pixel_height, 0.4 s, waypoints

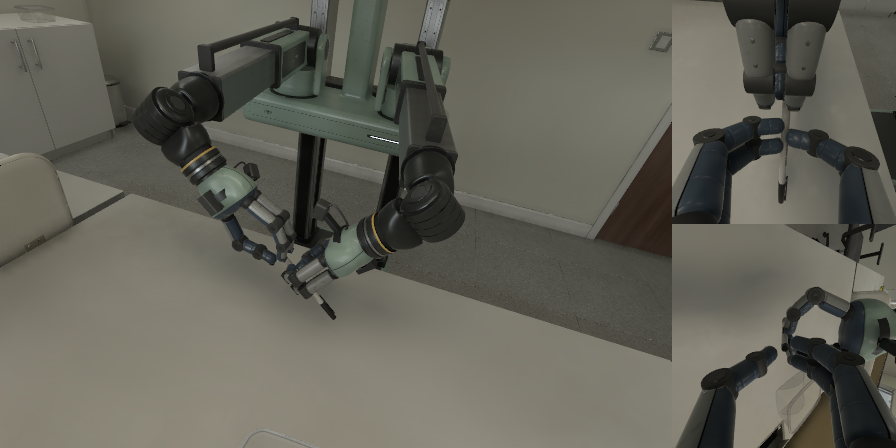R -49 358 433, 67 71 -22, 67 -71 -22, 14, tips 0 -16 146, 12 15 147, -12 15 146. L -16 393 429, -67 71 22, 31 0 95, 1, tips 0 10 129, 12 -8 131, -12 -8 132. Camera 502, 7 56 83, 99 -13 0

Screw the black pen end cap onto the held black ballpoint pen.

R277249148424420525499t500500500i500500500m500500500 L294272110500500500499t500487491i500512492m500512493
